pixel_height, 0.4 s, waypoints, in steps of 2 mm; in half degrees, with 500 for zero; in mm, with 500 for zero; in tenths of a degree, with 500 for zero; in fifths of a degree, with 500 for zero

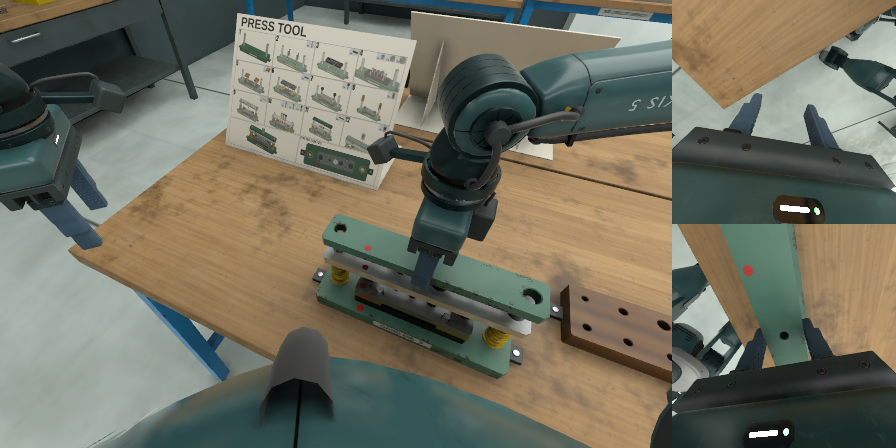R 117 330 235, 0 100 0, 43 0 91, 50. L -302 283 265, 0 100 0, 37 0 -93, 60. Base. Head -5 48. Camera 1325, 0 74 67, 100 0 0

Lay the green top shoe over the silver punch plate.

R424266490500500500490 L090218521 B500500500
